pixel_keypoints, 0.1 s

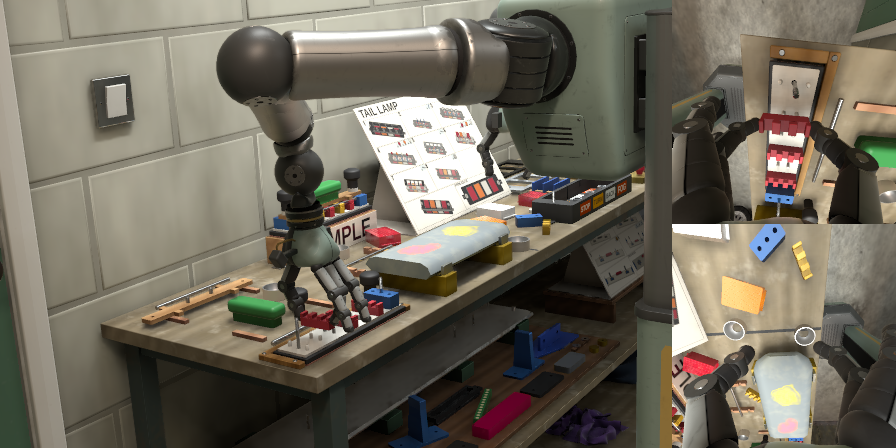R 369 -114 2094, 5 97 24, 80 10 -59, 68, tips 0 -44 145, 23 102 129, 0 42 146, -23 103 129. L -31 144 1570, 11 97 22, -80 -4 60, 52, tips 0 36 145, 23 -78 145, 0 -33 146, -23 -79 145. Base. Camera 585, -6 -97 -25

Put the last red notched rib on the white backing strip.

R669336500650417501689421499t500500500i500500501m500501500r500500499 L471526501466631498494636504t500483496i500500499m500525493r500500500 B500500500
